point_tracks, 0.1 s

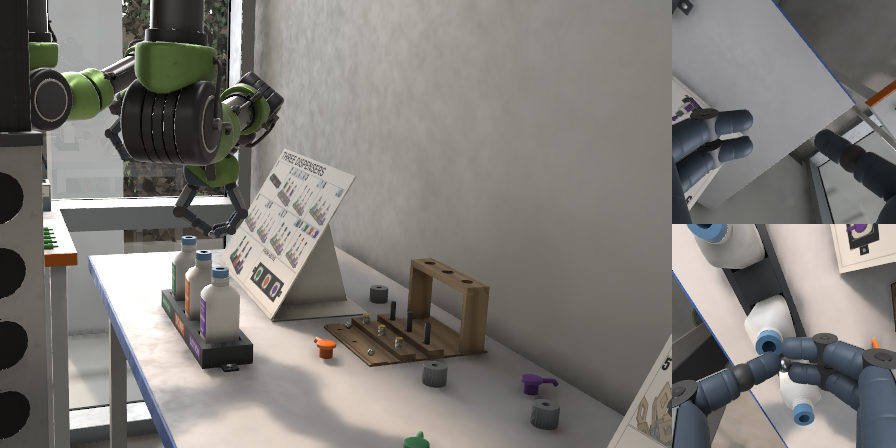R -207 20 1310, -2 97 22, 99 -1 11, 2, tips 0 -11 129, 12 7 130, -12 10 131. L -416 -131 1624, -5 98 20, -90 -13 41, 45, tips 0 32 130, 12 -31 131, -12 -31 131. Base. Camera 464, 5 -98 -20
0: (210.6, 164.0, 1.283)
1: (205.3, 234.8, 1.309)
2: (218.6, 234.7, 1.311)
3: (0.000, -0.011, 0.129)
4: (0.012, 0.007, 0.130)
5: (-0.012, 0.010, 0.131)
10: (135.3, 102.1, 1.601)
11: (123.0, 158.7, 1.638)
12: (148.0, 161.7, 1.611)
13: (0.000, 0.032, 0.130)
14: (0.012, -0.031, 0.131)
15: (-0.012, -0.031, 0.131)
base: (0.000, 0.000, 0.000)

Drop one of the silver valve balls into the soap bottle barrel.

0: (205.1, 161.6, 1.284)
1: (198.1, 232.5, 1.308)
2: (210.1, 233.0, 1.308)
3: (0.000, -0.010, 0.128)
5: (-0.012, 0.007, 0.129)
10: (135.3, 102.0, 1.600)
11: (123.1, 158.7, 1.638)
12: (147.9, 161.6, 1.611)
13: (0.000, 0.032, 0.129)
14: (0.012, -0.031, 0.130)
15: (-0.012, -0.031, 0.130)
